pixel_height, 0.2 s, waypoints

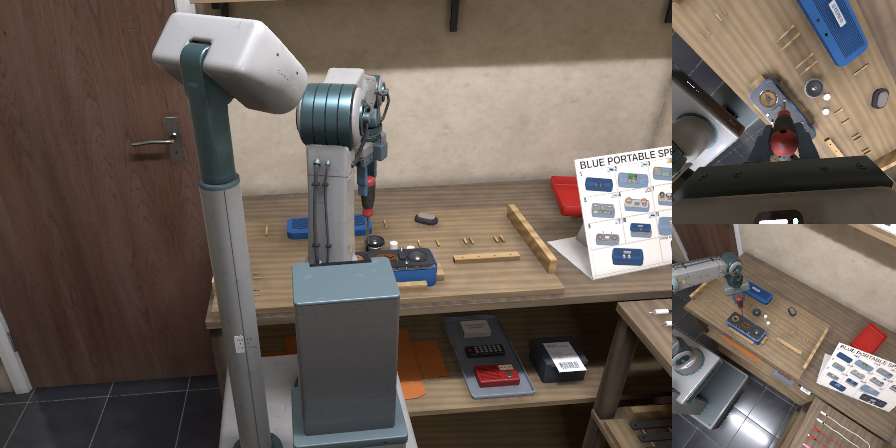R 58 562 1166, 1 100 -1, 50 1 87, 31. Base. Camera 820, -1 49 87, 100 2 0

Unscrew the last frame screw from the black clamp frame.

R366188255500440500469 B500500500
